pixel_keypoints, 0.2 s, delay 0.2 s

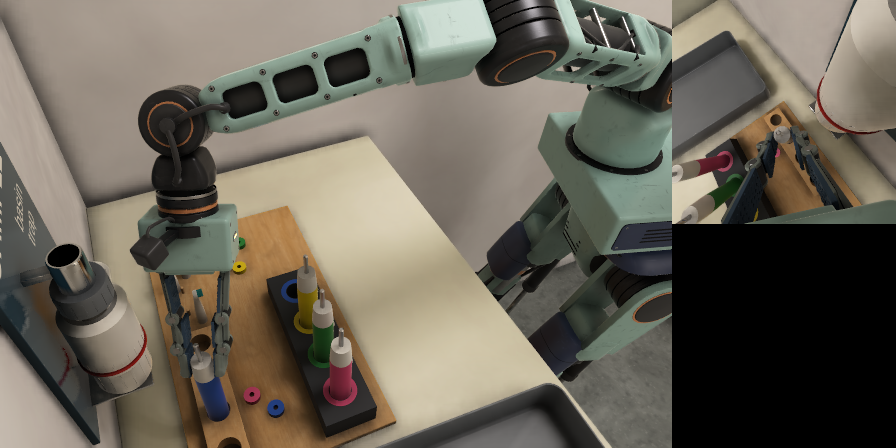R -158 158 647, 1 94 33, -100 1 -2, 26. Base. Camera 721, 0 -70 -71

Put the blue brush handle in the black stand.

R368526469382672468352664477
